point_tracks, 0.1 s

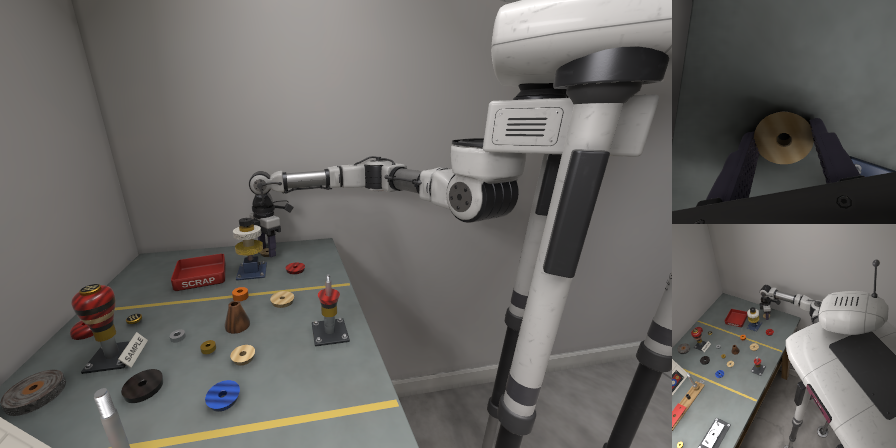R -225 86 987, 2 94 33, 68 23 -69, 49. Base. Camera 421, -2 -94 -33
0: (263.1, 214.5, 0.948)
1: (261.2, 246.4, 1.011)
2: (272.3, 252.5, 0.963)
base: (0.000, 0.000, 0.000)

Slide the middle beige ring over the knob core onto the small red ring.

0: (262.6, 209.5, 0.941)
1: (261.4, 242.4, 1.001)
2: (270.9, 247.4, 0.960)
